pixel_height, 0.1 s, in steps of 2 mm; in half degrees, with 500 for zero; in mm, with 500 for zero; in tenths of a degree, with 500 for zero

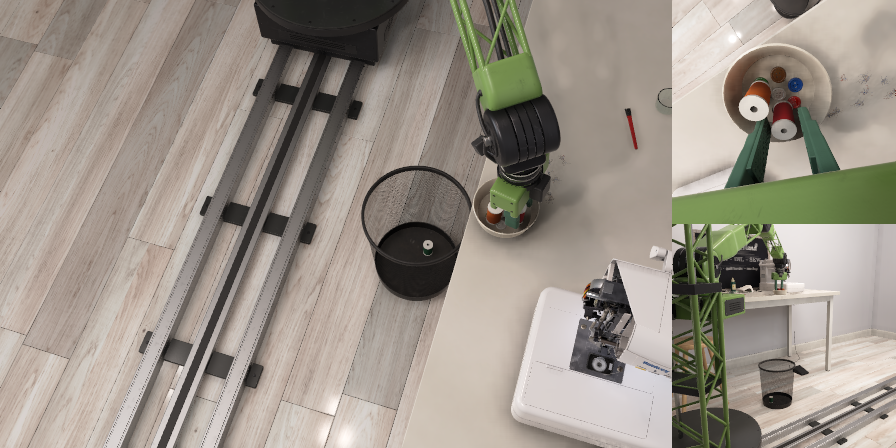R 203 1285 649, 9 99 -5, 54 0 84, 36. Base. Camera 2062, -7 89 45, 100 8 0

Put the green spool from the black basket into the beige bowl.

R519202405499500500500 B500500500
